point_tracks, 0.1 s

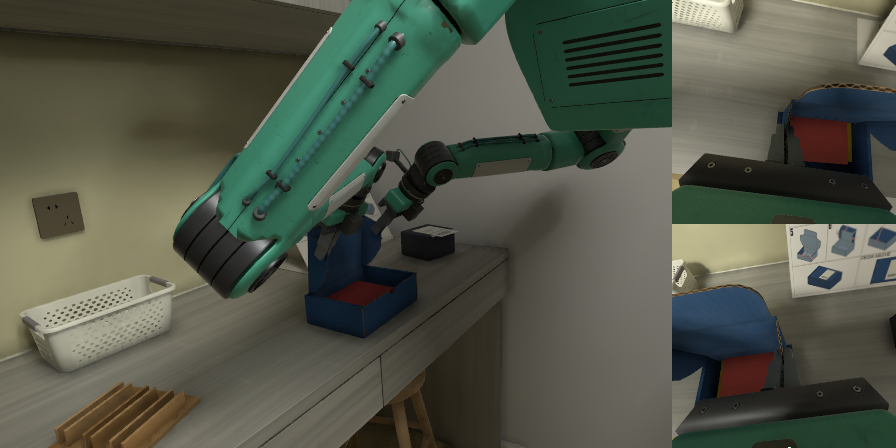R 98 9 1053, -51 64 57, 58 -23 78, 2. L -26 55 906, -33 79 52, 65 -20 73, 2. Base. Camera 412, -8 -97 -22
0: (408.7, 191.7, 0.985)
1: (374.8, 228.1, 1.045)
2: (379.7, 225.9, 1.062)
10: (342.2, 201.7, 0.844)
11: (325.5, 249.5, 0.914)
12: (317.9, 252.3, 0.898)
base: (0.000, 0.000, 0.000)

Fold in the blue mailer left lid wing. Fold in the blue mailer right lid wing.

0: (411.0, 200.4, 0.967)
1: (375.9, 232.1, 1.039)
2: (381.4, 230.3, 1.053)
10: (354.6, 207.6, 0.847)
11: (330.3, 252.1, 0.916)
12: (324.7, 255.0, 0.900)
